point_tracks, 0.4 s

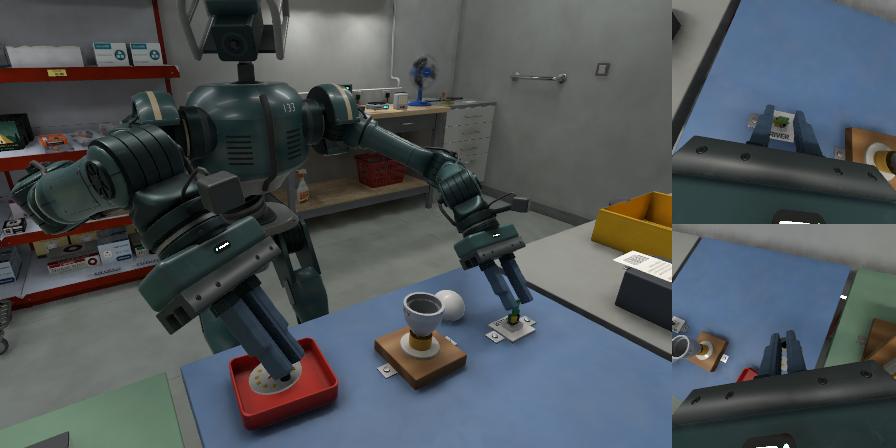R -47 116 343, 61 80 1, -45 35 -82, 9. L 298 124 649, 36 89 -29, -86 20 -47, 28. Base. Camera 431, 0 -92 -39
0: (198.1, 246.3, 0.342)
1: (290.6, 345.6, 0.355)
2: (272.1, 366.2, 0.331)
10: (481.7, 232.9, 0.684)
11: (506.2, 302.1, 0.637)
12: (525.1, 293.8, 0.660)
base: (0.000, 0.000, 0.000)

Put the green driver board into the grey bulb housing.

0: (198.0, 246.2, 0.342)
1: (289.8, 346.4, 0.354)
2: (272.9, 365.2, 0.332)
10: (481.6, 232.9, 0.684)
11: (509.0, 300.9, 0.641)
12: (522.4, 294.9, 0.657)
